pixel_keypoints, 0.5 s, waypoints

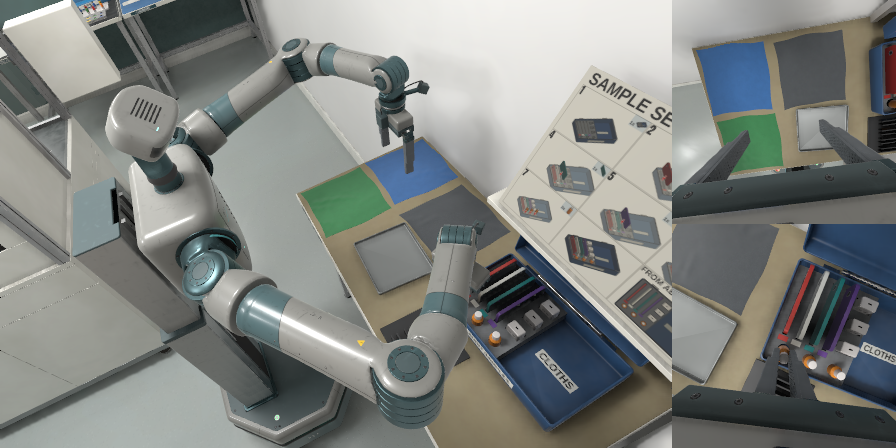R 328 168 1043, 30 50 81, 65 52 -56, 17. L 177 -201 1176, 18 62 77, 40 67 -63, 128. Base. Camera 1078, -18 -62 -77

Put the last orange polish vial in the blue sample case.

R623570509620593506630603510 L557346500572418500547375500 B500500500
